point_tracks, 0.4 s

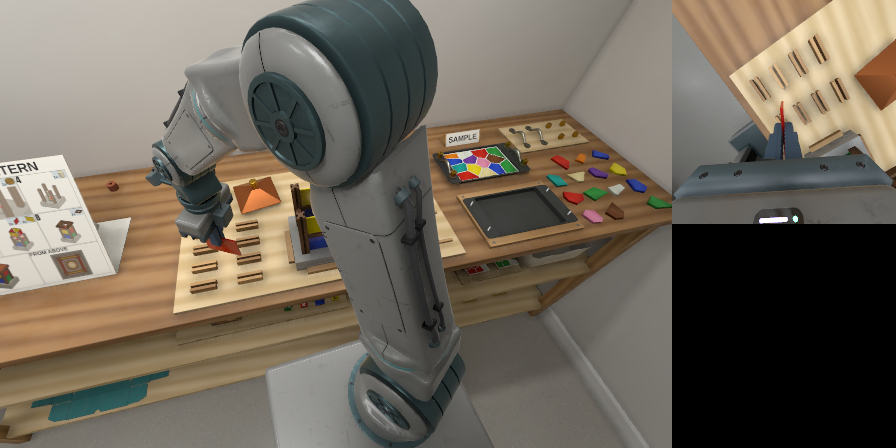R -250 30 635, -10 59 80, 25 -76 59, 3. Camera 682, 0 -62 -78
0: (201.7, 200.5, 0.538)
1: (213.7, 241.8, 0.628)
2: (219.0, 233.2, 0.641)

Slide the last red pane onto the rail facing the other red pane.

0: (225.4, 179.5, 0.527)
1: (234.1, 221.7, 0.621)
2: (240.9, 215.4, 0.631)
